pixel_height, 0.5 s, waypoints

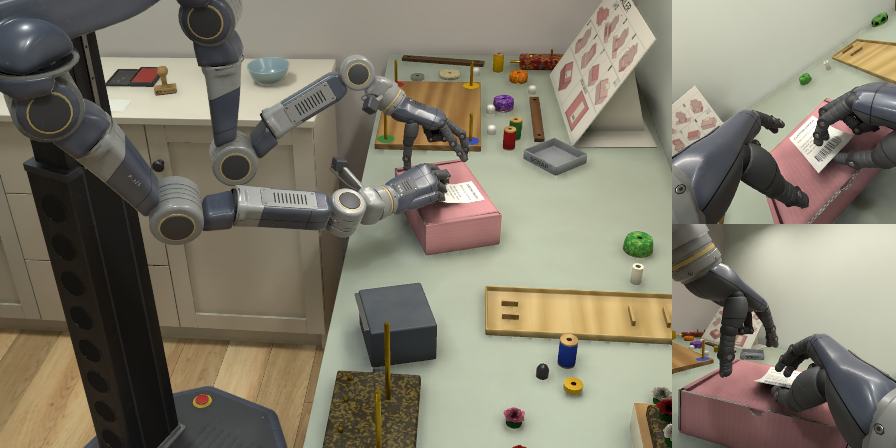R 147 881 1502, 42 60 68, 78 -62 6, 20, tips 15 29 125, 24 64 125, 6 64 125, -10 40 66, -21 39 60. L 162 855 1567, 21 97 -11, -97 22 11, 96, tips 15 11 123, 24 -106 124, 7 -105 125, -10 -41 64, -21 -39 58. Base. Camera 978, -2 54 84, 100 4 0

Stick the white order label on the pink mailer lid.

R429186097500500500501t500500500i500500500m500499500r500500500l501500500 L425181086502497501500t500502499i500500501m500498500r500501502l500500502 B500500500
